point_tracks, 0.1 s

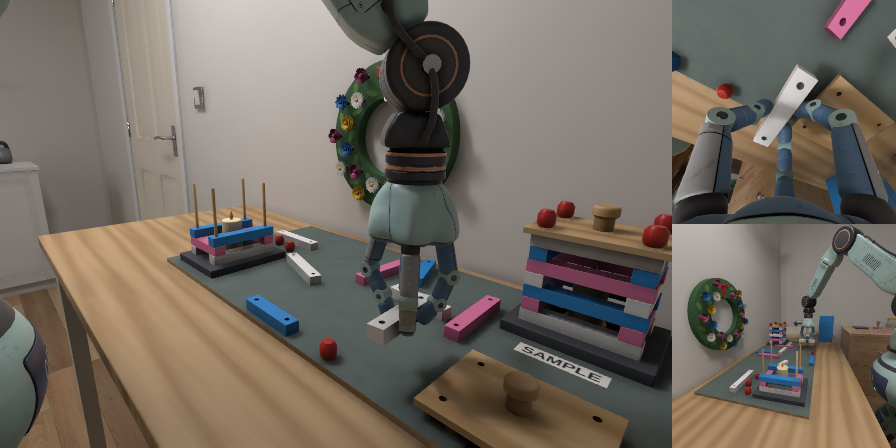R 79 100 411, 0 97 25, 74 17 -65, 25, tips 0 -23 147, 16 11 145, -16 11 146. Base. Camera 283, 1 -97 -25
0: (411.9, 207.8, 0.381)
1: (389.2, 307.0, 0.426)
2: (424.2, 320.4, 0.397)
3: (0.000, -0.023, 0.147)
4: (0.016, 0.011, 0.145)
5: (-0.016, 0.011, 0.146)
base: (0.000, 0.000, 0.000)

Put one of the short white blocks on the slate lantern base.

0: (397.9, 157.7, 0.383)
1: (380.9, 263.7, 0.422)
2: (404.8, 269.0, 0.406)
3: (0.000, -0.015, 0.144)
4: (0.012, 0.007, 0.143)
5: (-0.012, 0.007, 0.143)
